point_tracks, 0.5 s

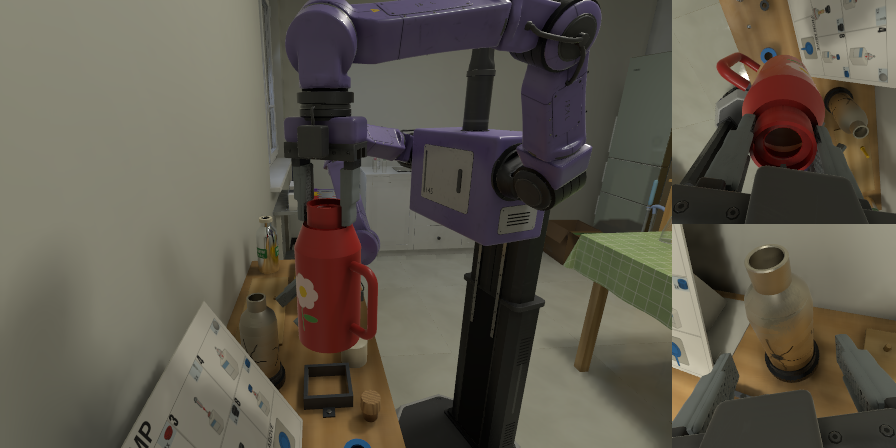R -94 184 768, -73 64 -23, -50 -27 83, 93. L -12 -15 481, 1 95 31, -92 -12 38, 53. Base. Camera 564, -1 -95 -31
0: (332.2, 271.5, 0.796)
1: (302.0, 322.3, 0.721)
2: (281.2, 297.7, 0.814)
10: (324.5, 118.2, 0.444)
11: (301.8, 208.7, 0.495)
12: (351.4, 214.4, 0.468)
base: (0.000, 0.000, 0.000)

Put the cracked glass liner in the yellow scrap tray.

0: (308.2, 293.9, 0.780)
1: (274.7, 348.2, 0.705)
2: (256.6, 320.1, 0.798)
10: (324.7, 117.6, 0.444)
11: (305.1, 208.6, 0.493)
12: (348.0, 213.5, 0.469)
